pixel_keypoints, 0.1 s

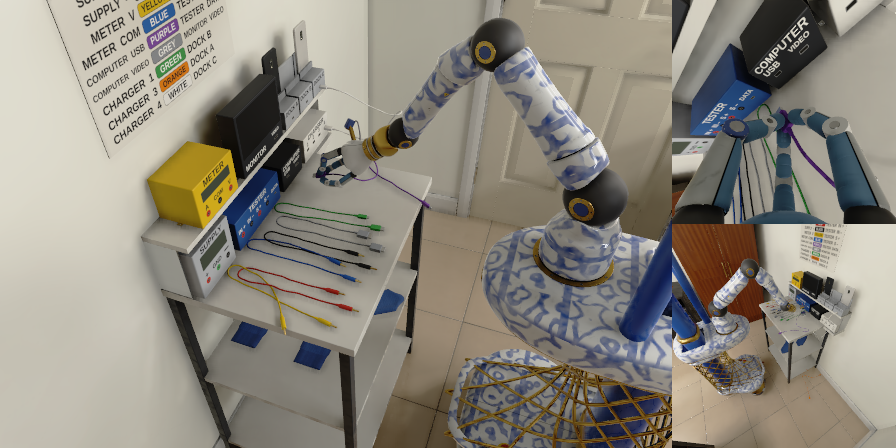R -33 -132 1420, -77 33 55, 63 52 58, 8, tips 0 -7 145, 13 6 146, -13 7 146. Base. Camera 1749, -4 -74 -67

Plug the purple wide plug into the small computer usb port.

R509407516471423520476431515t500510494i477493486m522493487 B500500500
